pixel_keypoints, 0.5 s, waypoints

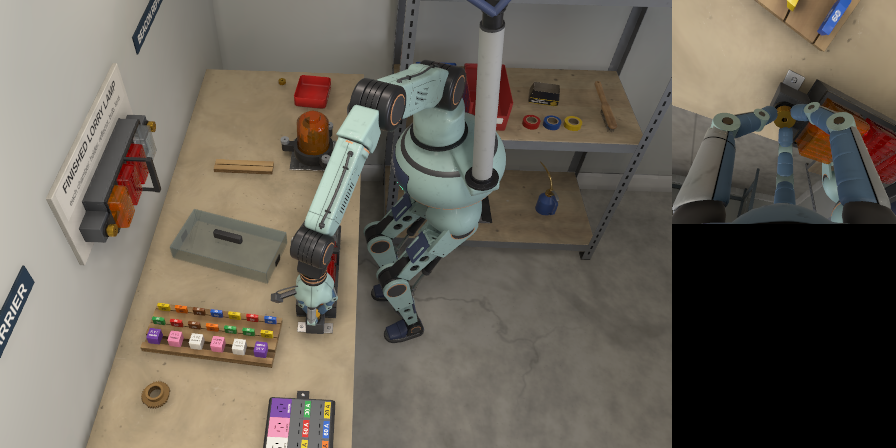R -50 213 1473, 0 65 76, 12 -75 65, 20, tips 0 -17 146, 17 8 146, -14 10 146. Base. Camera 1323, 0 -65 -76

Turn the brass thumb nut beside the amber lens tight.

R477586500476636503478623496t500516492i479495490m515487490 B500500500
